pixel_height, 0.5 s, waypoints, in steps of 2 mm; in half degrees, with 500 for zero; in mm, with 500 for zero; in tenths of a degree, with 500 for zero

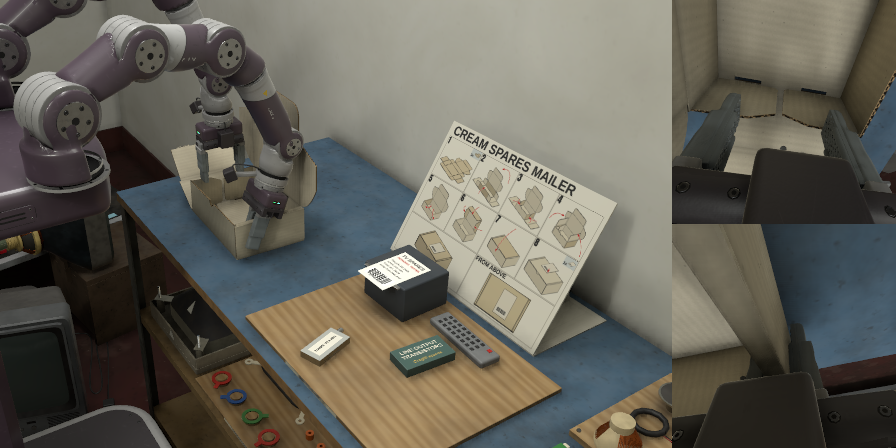R -170 877 1438, -31 92 -22, 51 -3 -86, 14. L -253 827 1659, 0 100 1, -86 0 -51, 76. Base. Camera 1673, 0 50 86, 100 -1 0

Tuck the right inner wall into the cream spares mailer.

R250250386496500498498 L221175417500500497500 B500500500
